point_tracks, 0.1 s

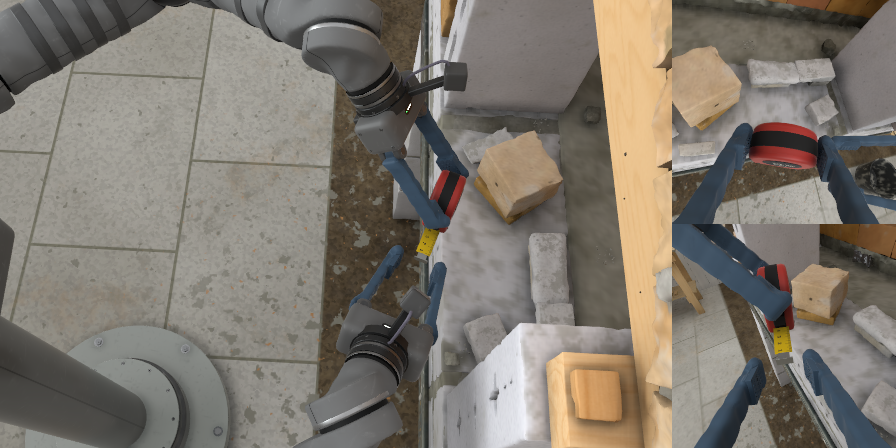R 102 57 876, 34 -54 77, 92 37 -15, 42. L 139 -39 873, 53 66 53, -38 74 -55, 68. Camera 1934, 0 -39 -92
0: (388.3, 329.7, 0.784)
1: (391.9, 258.8, 0.880)
2: (436.7, 276.7, 0.871)
10: (398.3, 123.4, 0.809)
11: (432.6, 218.0, 0.848)
12: (453.0, 168.5, 0.897)

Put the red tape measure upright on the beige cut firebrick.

0: (377.3, 340.2, 0.780)
1: (382.0, 267.8, 0.876)
2: (427.0, 285.9, 0.867)
10: (418.5, 112.0, 0.810)
11: (459.1, 201.0, 0.853)
12: (470.5, 156.1, 0.898)
